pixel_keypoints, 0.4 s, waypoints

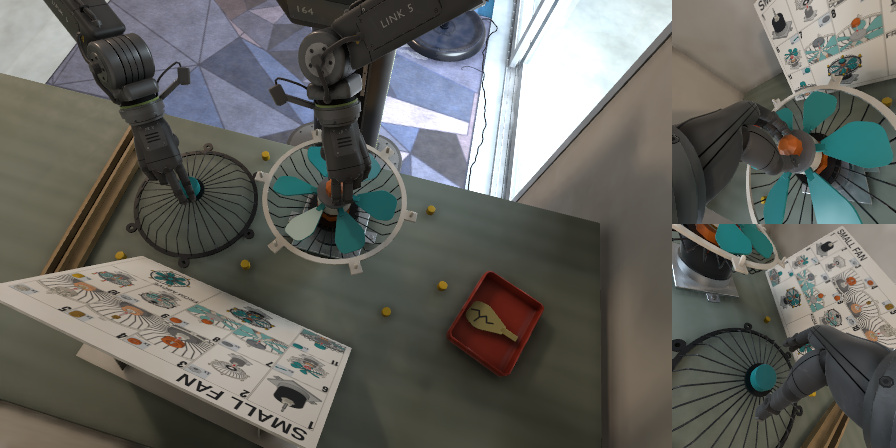R -274 -86 727, -4 43 90, 37 85 -39, 81, tips 13 -11 103, 20 88 105, 6 90 105, -8 34 55, -18 33 50. L 0 -60 659, -4 42 91, -27 -88 40, 24, tips 13 -21 104, 20 -57 105, 5 -57 105, -8 -33 55, -18 -33 49. Base. Camera 732, 4 -42 -90

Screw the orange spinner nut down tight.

R323363500340393500352461500t500501500i500501500m500500499r500500499l500500500 L503375501506435494493449508t501481494i499507498m500507498r500500497l501499497 B500500500
